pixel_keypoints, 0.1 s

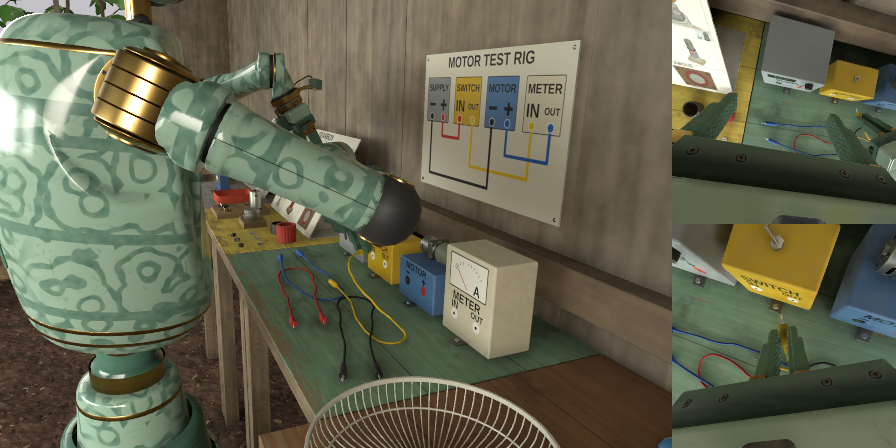R 55 45 1060, 31 74 60, 79 16 -60, 10. L -48 -167 1214, 45 80 39, 35 25 -90, 110. Base. Camera 406, 0 -97 -26

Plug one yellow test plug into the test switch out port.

R500463508518530498525533502 L454325500 B500500500
